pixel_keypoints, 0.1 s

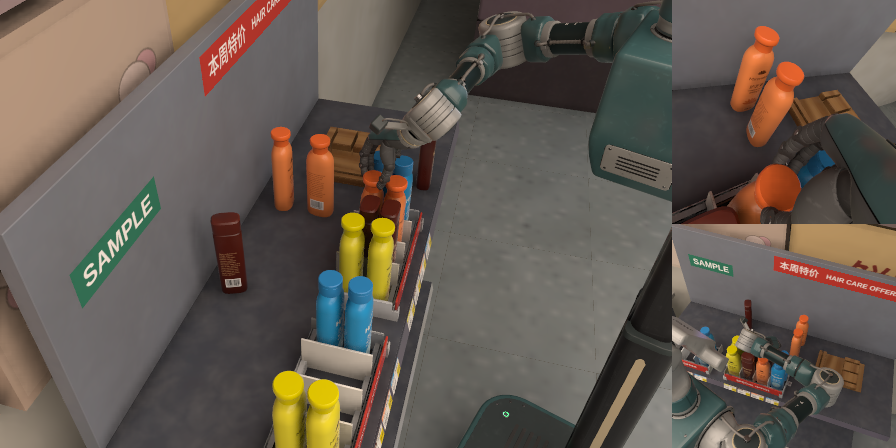R 79 -98 1280, -20 80 56, -43 -58 68, 36, tips 14 21 124, 24 72 125, 6 72 125, -10 43 55, -22 42 51. Base. Camera 975, 1 -76 -65

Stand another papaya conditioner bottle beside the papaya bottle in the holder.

R550350499542435503532420495t502522494i498488497m500489497r500499501l501499500 B500500500
